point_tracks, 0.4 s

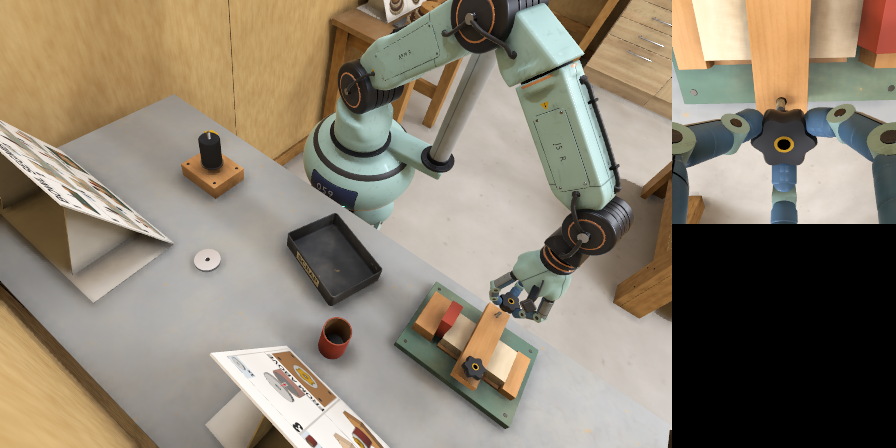R 348 154 767, -16 61 77, -37 -76 53, 31, tips 0 -23 146, 21 11 146, -20 12 146. Base. Camera 1609, 16 -61 -77
0: (544.7, 269.2, 0.675)
1: (517.5, 311.9, 0.754)
2: (501.9, 289.7, 0.781)
3: (0.000, -0.023, 0.146)
4: (0.021, 0.011, 0.146)
5: (-0.020, 0.012, 0.146)
base: (0.000, 0.000, 0.000)

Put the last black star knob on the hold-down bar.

0: (545.1, 270.7, 0.677)
1: (516.3, 309.8, 0.761)
2: (505.0, 294.3, 0.779)
3: (0.000, -0.014, 0.142)
4: (0.008, 0.004, 0.140)
5: (-0.008, 0.005, 0.140)
